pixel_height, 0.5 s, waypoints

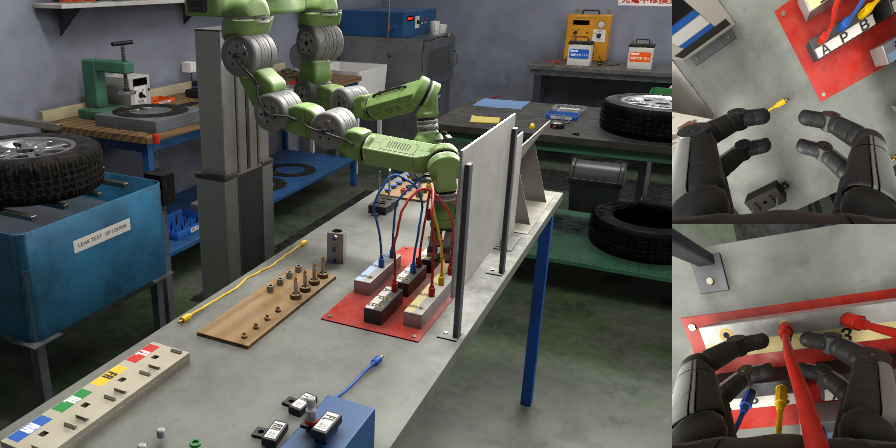R 290 678 1636, 11 99 -7, -54 0 -84, 30, tips 18 -22 131, 18 24 132, -18 20 130, -18 -20 130. L 273 554 1899, 10 98 -16, -85 0 -52, 27, tips 18 22 130, 18 -22 130, -18 -22 130, -18 22 130. Base. Camera 720, 0 34 94, 100 -1 0

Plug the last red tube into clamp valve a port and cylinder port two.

R446251060487487478498t500500499i500498498m500501500r500498500 L430182166500500500499t500501500i500500500m500500500r500500500
